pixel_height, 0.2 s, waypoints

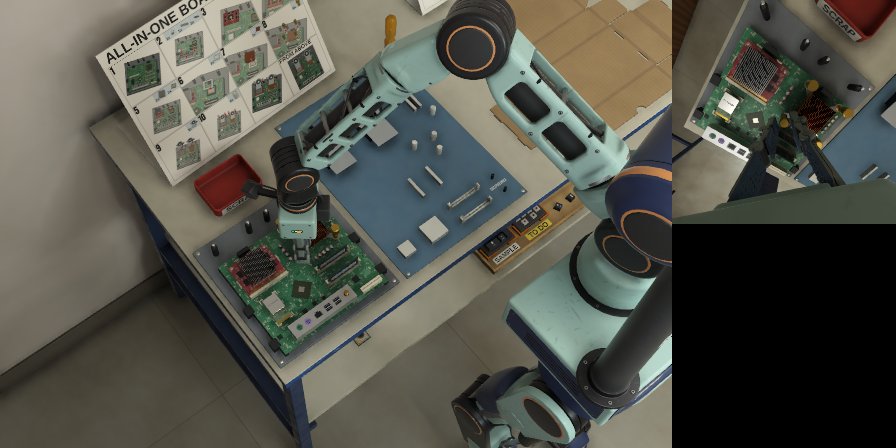R -84 1449 717, 0 100 0, 3 0 100, 23. Base. Camera 1521, -2 88 47, 100 2 0

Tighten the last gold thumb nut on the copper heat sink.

R302246072500500500477 B500500500
